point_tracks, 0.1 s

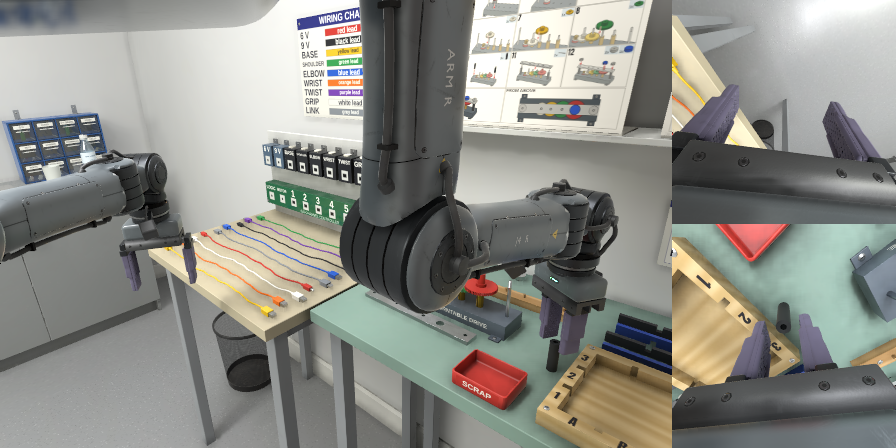R 354 180 667, 5 94 35, -23 -33 92, 34. L -331 106 813, 5 94 35, -98 11 -15, 94. Base. Camera 1261, -5 -94 -35
0: (569.0, 268.5, 0.626)
1: (570.6, 346.8, 0.643)
2: (546.3, 327.1, 0.692)
10: (150.9, 219.4, 0.771)
11: (132.5, 281.6, 0.805)
12: (194.1, 273.9, 0.822)
base: (0.000, 0.000, 0.000)

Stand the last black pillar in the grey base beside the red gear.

0: (566.9, 277.9, 0.632)
1: (568.5, 355.1, 0.649)
2: (544.6, 335.0, 0.699)
10: (150.9, 219.4, 0.771)
11: (132.6, 281.6, 0.805)
12: (194.1, 273.9, 0.822)
